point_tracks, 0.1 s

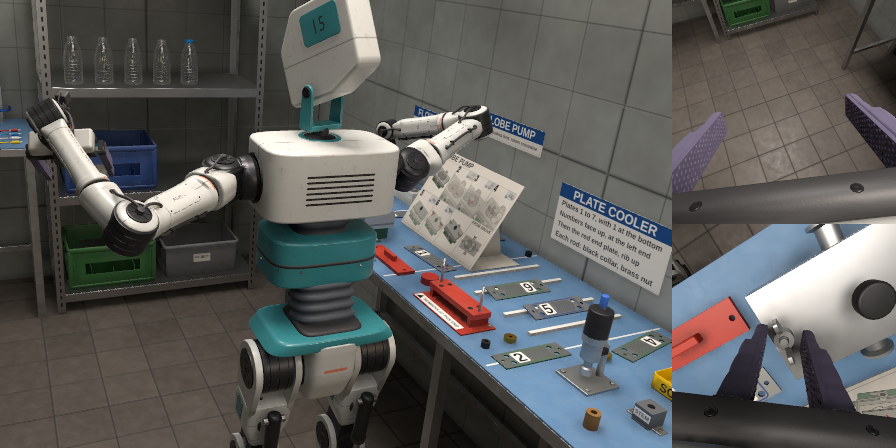R 139 -51 2165, -9 93 36, 21 -34 92, 36. L -597 -121 1560, -11 34 93, 99 -7 14, 128. Base. Camera 833, 9 -93 -36
0: (382.1, 171.6, 2.122)
1: (376.6, 209.9, 2.140)
2: (379.2, 204.4, 2.191)
10: (64.8, 147.9, 1.448)
11: (111.6, 169.0, 1.570)
12: (45.4, 173.0, 1.550)
base: (0.000, 0.000, 0.000)

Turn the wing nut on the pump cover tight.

0: (382.1, 171.6, 2.122)
1: (376.3, 210.3, 2.136)
2: (379.5, 204.1, 2.195)
